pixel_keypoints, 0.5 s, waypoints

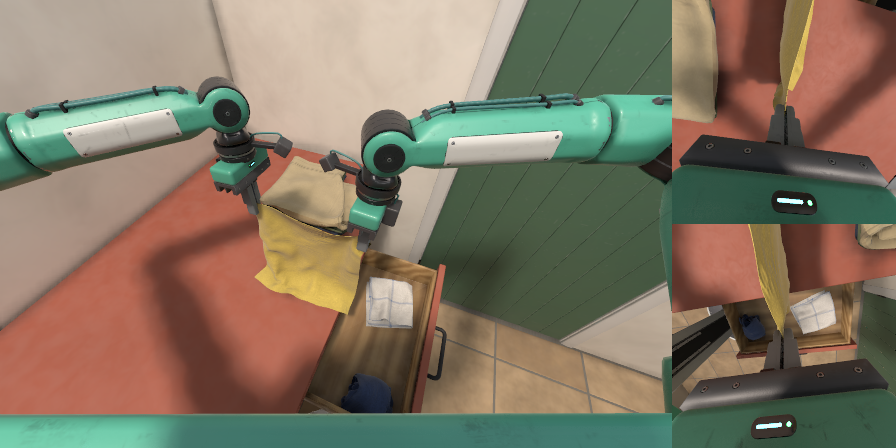R 53 37 516, -8 71 70, 38 -63 68, 2. L -172 -36 569, 4 74 67, -37 64 -68, 2. Base. Head 0 48. Camera 1443, 0 -67 -75

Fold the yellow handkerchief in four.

R545447631532520606534512598 L424396614431470596435465588 B500500500 E500500
